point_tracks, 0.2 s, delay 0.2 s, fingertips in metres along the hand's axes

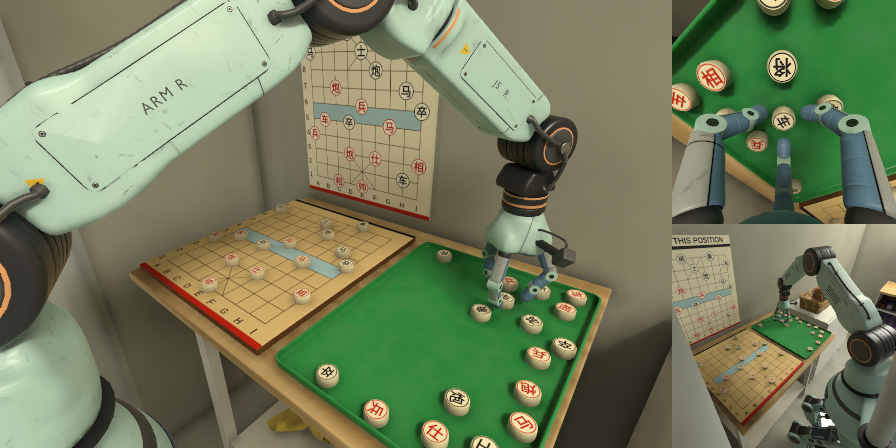R 282 112 631, 3 90 43, -97 -8 25, 45, tips 0 -30 146, 26 15 146, -26 15 146. Base. Camera 413, -4 -90 -43
0: (517.9, 225.5, 0.579)
1: (526.3, 293.2, 0.623)
2: (484.4, 288.2, 0.639)
3 thumb: (0.000, -0.030, 0.146)
4 index: (0.026, 0.015, 0.146)
5 middle: (-0.026, 0.015, 0.146)
base: (0.000, 0.000, 0.000)

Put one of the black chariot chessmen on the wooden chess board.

0: (516.3, 230.8, 0.584)
1: (521.0, 297.1, 0.629)
2: (487.1, 293.0, 0.642)
3 thumb: (0.000, -0.023, 0.146)
4 index: (0.020, 0.012, 0.146)
5 middle: (-0.022, 0.012, 0.146)
